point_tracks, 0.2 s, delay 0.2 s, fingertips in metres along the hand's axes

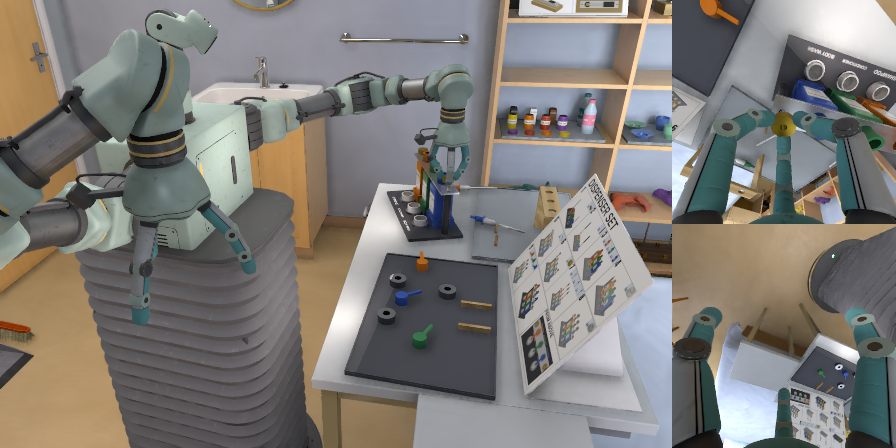R -189 60 667, 2 88 47, 30 -45 84, 142, tips 0 -82 147, 71 41 147, -71 41 147. L 290 -122 1408, 4 88 47, -79 -26 55, 23, tips 0 19 145, 17 -10 146, -17 -10 146. Base. Camera 1537, -2 -88 -47
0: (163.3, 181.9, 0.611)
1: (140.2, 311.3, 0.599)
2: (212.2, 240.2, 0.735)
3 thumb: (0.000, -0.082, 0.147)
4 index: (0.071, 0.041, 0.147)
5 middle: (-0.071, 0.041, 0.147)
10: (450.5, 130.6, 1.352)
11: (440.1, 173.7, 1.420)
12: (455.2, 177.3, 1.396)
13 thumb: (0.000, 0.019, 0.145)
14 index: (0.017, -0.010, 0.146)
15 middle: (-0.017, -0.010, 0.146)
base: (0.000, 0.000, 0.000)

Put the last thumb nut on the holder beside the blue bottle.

0: (163.2, 182.0, 0.611)
1: (140.2, 311.4, 0.599)
2: (212.2, 240.2, 0.735)
10: (450.8, 132.1, 1.353)
11: (442.9, 175.7, 1.416)
12: (452.9, 178.1, 1.401)
13 thumb: (0.000, 0.009, 0.141)
14 index: (0.002, -0.001, 0.138)
15 middle: (-0.002, -0.003, 0.139)
